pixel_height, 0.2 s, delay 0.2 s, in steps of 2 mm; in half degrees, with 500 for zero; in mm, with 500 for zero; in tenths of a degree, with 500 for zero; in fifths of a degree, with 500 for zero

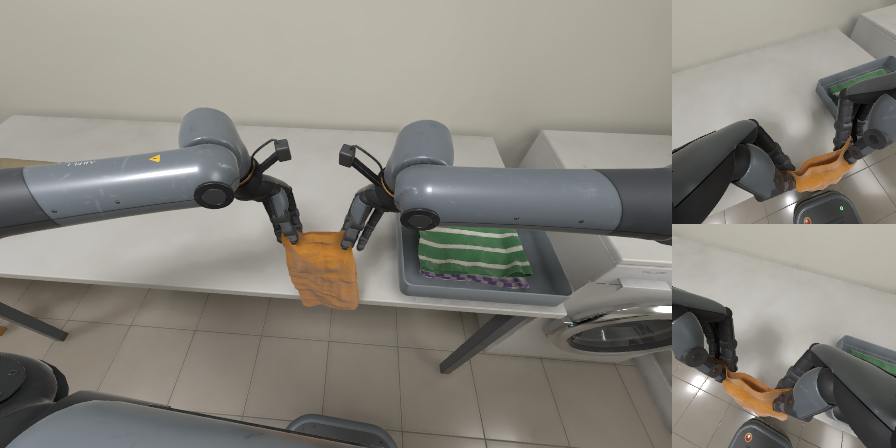R 20 440 314, -42 80 -42, 7 49 87, 0, tips 17 38 125, 24 52 125, 6 50 126, -13 47 121. L -78 439 326, 34 81 -47, -6 -48 -87, 0, tips 16 -36 124, 24 -51 125, 6 -50 125, -13 -47 121. Base. Head 9 52. Camera 1467, 0 78 62, 100 0 0

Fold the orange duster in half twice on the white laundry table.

R347224512519500499500t501513496i499491497m500494497r500500500 L296219512518500498500t502487496i499508497m500504498r500500500 B500500500
